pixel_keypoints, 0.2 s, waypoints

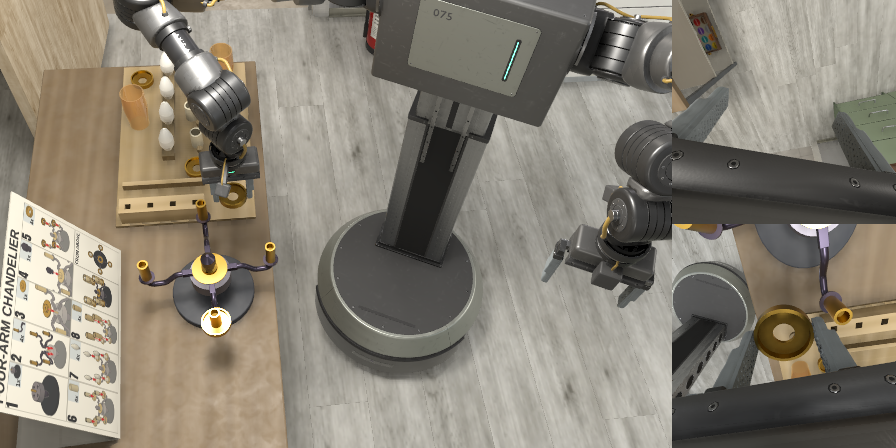R -212 -63 1400, -7 53 85, -98 12 -16, 57. L 387 97 1061, -6 53 85, 94 32 -13, 110. Base. Camera 1369, 6 -53 -85

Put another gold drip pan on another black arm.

R422449463440497465406503466 L778534500788612500706571499 B500500500
